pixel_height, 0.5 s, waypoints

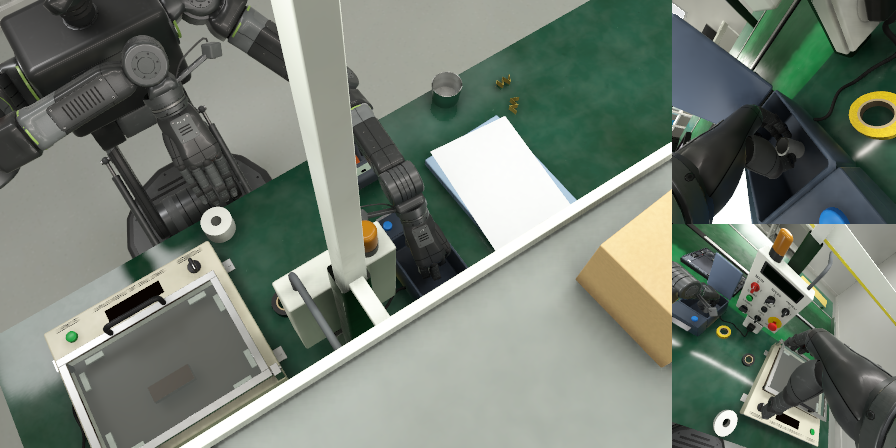R -289 1000 570, 0 100 0, 52 0 -85, 96, tips 15 -12 123, 21 106 124, 4 106 125, -13 107 122, -28 104 102. L 88 1351 516, 13 99 5, -36 0 93, 23, tips 15 -28 124, 23 -66 125, 6 -67 125, -10 -40 64, -21 -39 57. Camera 1401, -7 91 41, 100 8 0

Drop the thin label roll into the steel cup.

R213166402500500500500 L425253099500500500485t502486496i499509498m499510497r500500495l500499496
